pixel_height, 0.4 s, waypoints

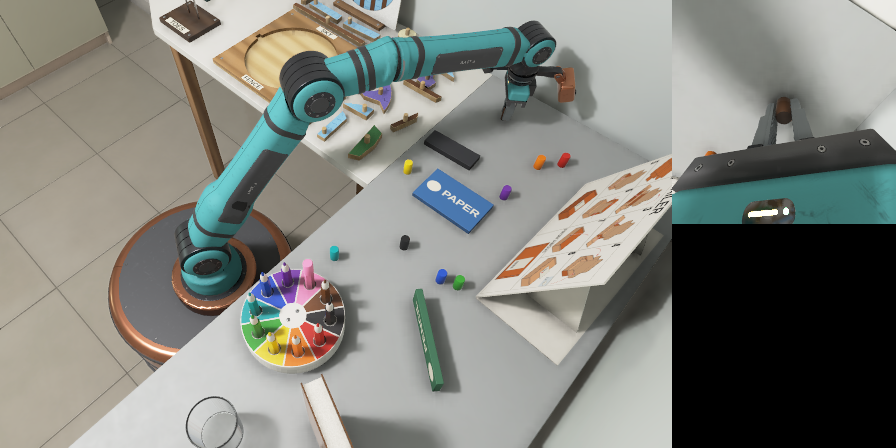R 461 1004 1012, 0 100 0, 14 0 99, 20. Base. Camera 1027, -1 84 54, 100 1 0

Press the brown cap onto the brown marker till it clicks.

R506106053500501500480 B500500500
